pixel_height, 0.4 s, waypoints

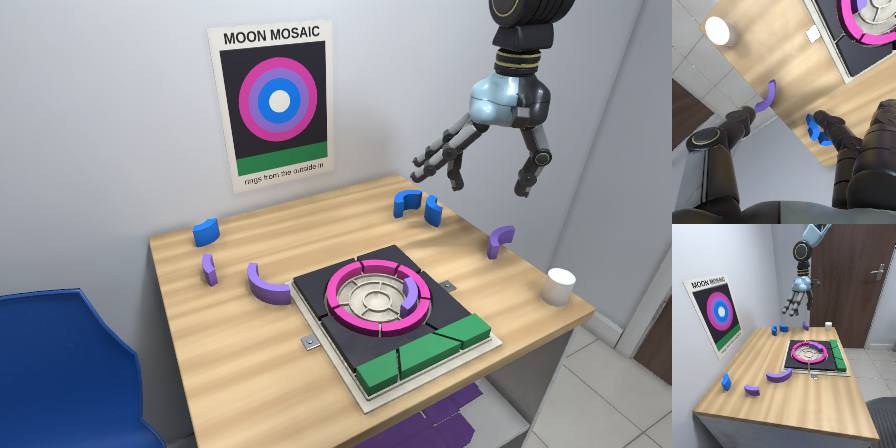R 261 318 621, 1 100 0, -98 1 22, 81, tips 0 -52 181, 30 122 159, 0 53 183, -30 122 159. Base. Camera 470, 0 55 84, 100 1 0

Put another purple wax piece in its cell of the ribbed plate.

R490178153500500500571t500460495i500504496m500538496r500503497 B500500500
